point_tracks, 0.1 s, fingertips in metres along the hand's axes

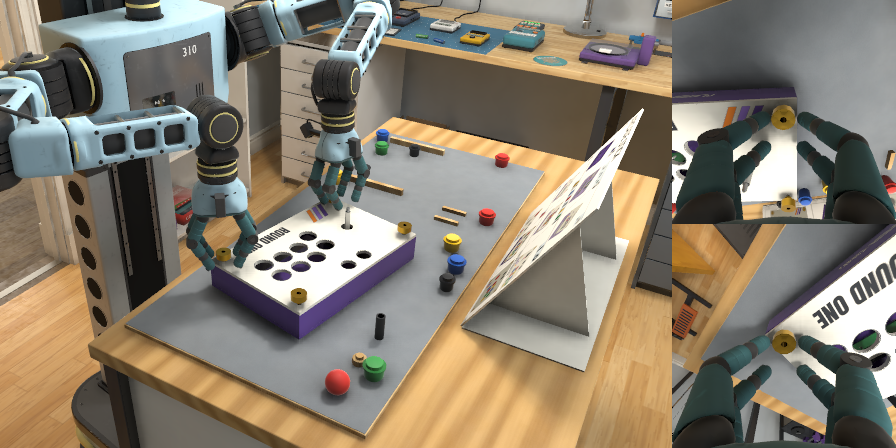R -179 50 1058, -1 89 45, 98 -7 18, 28, tips 19 -22 131, 19 23 131, -19 22 131, -19 -22 131. L 7 -52 1240, 2 89 46, 69 -35 63, 27, tips 19 21 131, 19 -22 131, -19 -22 131, -19 23 131. Base. Camera 679, 3 -86 -52
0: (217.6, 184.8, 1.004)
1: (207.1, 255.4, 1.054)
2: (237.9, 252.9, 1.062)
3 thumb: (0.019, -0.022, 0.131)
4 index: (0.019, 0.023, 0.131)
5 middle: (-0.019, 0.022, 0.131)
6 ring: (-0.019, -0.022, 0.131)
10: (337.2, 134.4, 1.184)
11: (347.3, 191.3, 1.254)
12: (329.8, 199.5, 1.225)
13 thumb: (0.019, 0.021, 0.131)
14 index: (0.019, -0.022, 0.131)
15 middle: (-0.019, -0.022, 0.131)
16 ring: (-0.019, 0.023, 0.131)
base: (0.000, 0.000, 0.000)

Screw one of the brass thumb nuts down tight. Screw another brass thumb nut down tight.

0: (218.6, 185.3, 1.004)
1: (215.6, 255.9, 1.054)
2: (231.9, 253.7, 1.061)
3 thumb: (0.019, -0.013, 0.129)
4 index: (0.019, 0.011, 0.128)
5 middle: (-0.019, 0.010, 0.128)
6 ring: (-0.019, -0.011, 0.128)
10: (337.2, 134.4, 1.184)
11: (346.4, 190.8, 1.257)
12: (331.4, 199.6, 1.225)
13 thumb: (0.019, 0.019, 0.131)
14 index: (0.019, -0.021, 0.131)
15 middle: (-0.019, -0.019, 0.131)
16 ring: (-0.019, 0.020, 0.131)
